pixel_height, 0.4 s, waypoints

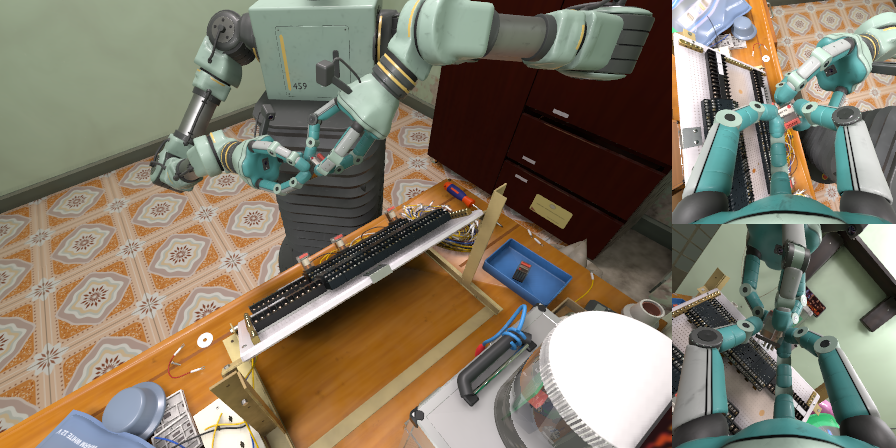R -74 329 420, 81 -21 -55, -58 -29 -76, 16, tips 0 -36 147, 6 3 146, -5 3 146. L -47 321 424, -68 71 -18, -62 -43 66, 14, tips 0 21 146, 11 -10 143, 0 -10 140. Camera 631, -5 74 67, 100 7 0

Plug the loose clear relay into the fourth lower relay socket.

R302169302500500500508t500495500i504502500m495502500 L320162309500500500510t501467479i470523471m513524483
